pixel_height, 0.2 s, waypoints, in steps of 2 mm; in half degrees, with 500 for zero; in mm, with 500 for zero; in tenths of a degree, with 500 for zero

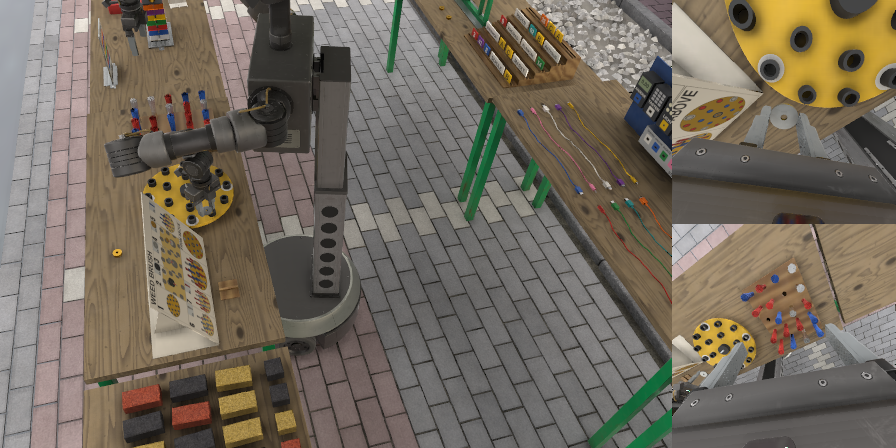R -636 1126 1790, 0 100 0, 0 0 100, 110. L -368 1431 1293, 0 100 0, 63 0 78, 37. Base. Camera 2343, 3 75 66, 100 -4 0

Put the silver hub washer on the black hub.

R138041609 L193188466500495500485 B500500500
